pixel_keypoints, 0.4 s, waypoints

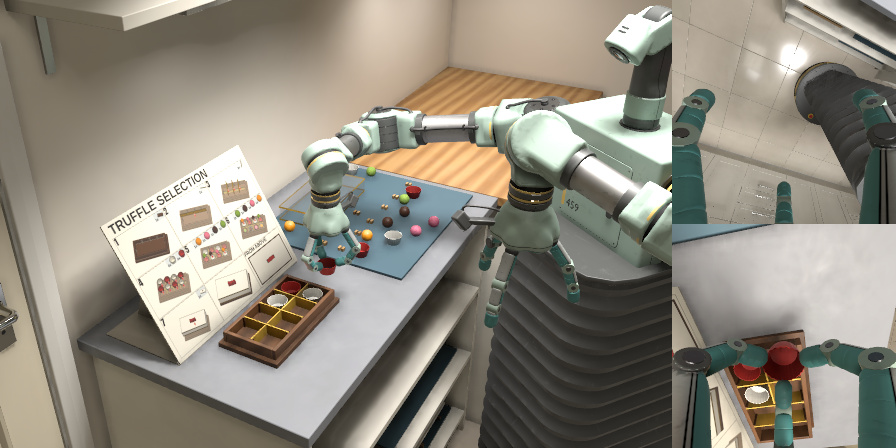R -19 85 1552, 1 87 50, 37 46 -81, 34, tips 0 -26 133, 22 12 132, -21 12 132. L 266 99 1084, 0 87 50, -40 -46 79, 142, tips 0 82 147, 71 -41 147, -71 -41 147. Base. Camera 1786, 0 -87 -50

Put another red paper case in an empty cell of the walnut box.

R462530461460597459466613466t500503499i496498498m505498498 L688493500647557500712644500 B500500500
